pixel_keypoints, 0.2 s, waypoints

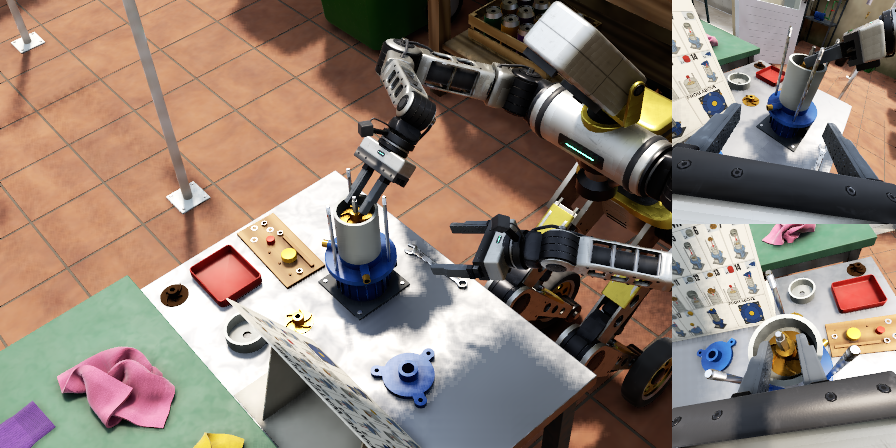R 43 -40 1715, -52 84 15, -64 -51 58, 29. L 205 44 1620, -83 0 55, 40 -69 61, 96. Base. Camera 1438, -10 -69 -71

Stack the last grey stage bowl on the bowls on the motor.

R562371498537459498520441498 B500500500
